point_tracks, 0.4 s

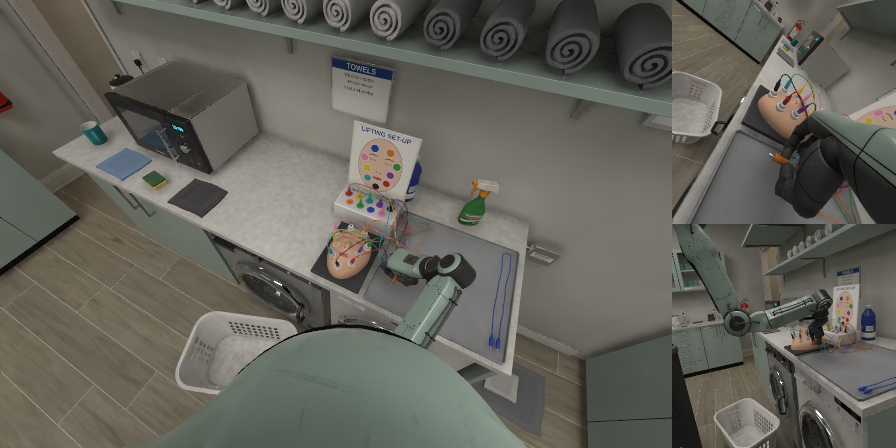R 199 178 910, 4 52 85, -74 -56 38, 0, tips 20 47 125, 26 70 133, 8 55 75, -14 52 67. Base. Camera 912, 0 -61 -80
0: (401.4, 262.4, 0.808)
1: (397.9, 278.9, 0.906)
2: (392.9, 275.0, 0.914)
3: (0.020, 0.047, 0.125)
4: (0.026, 0.070, 0.133)
5: (0.008, 0.055, 0.075)
6: (-0.014, 0.052, 0.067)
base: (0.000, 0.000, 0.000)

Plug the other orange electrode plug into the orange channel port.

0: (398.4, 270.9, 0.829)
1: (395.2, 286.5, 0.926)
2: (390.2, 282.7, 0.934)
3: (0.024, 0.057, 0.119)
4: (0.026, 0.058, 0.126)
5: (0.008, 0.054, 0.075)
